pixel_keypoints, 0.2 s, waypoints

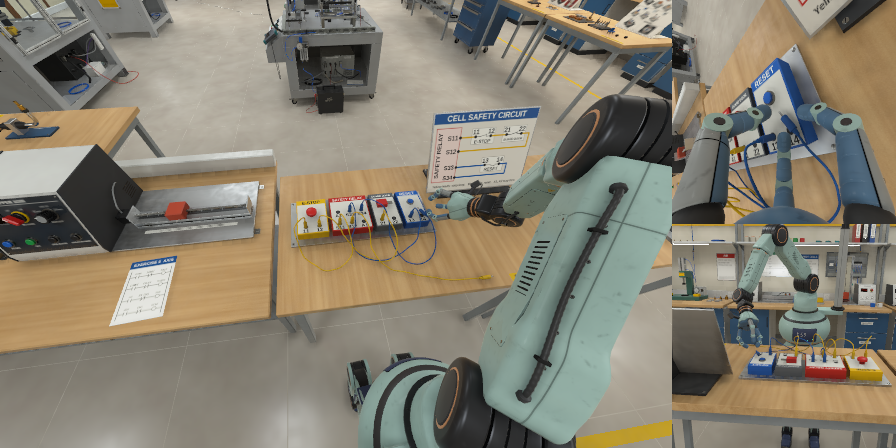R 355 -68 812, -39 -12 91, 37 89 27, 35, tips 0 -25 147, 22 13 147, -22 13 147. Base. Camera 716, 0 -58 -81

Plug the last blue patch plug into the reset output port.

R624475503593463506596480502t500503500i496498499m504497499 B500500500
